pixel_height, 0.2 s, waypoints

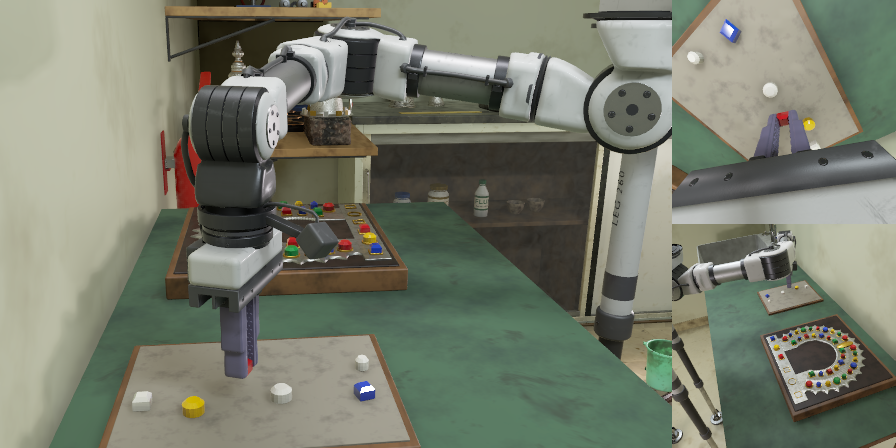R -89 305 589, -1 100 1, -26 0 -96, 15. Base. Camera 364, 0 28 96, 100 -1 0

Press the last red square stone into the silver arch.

R250315090500497500485 B500500500
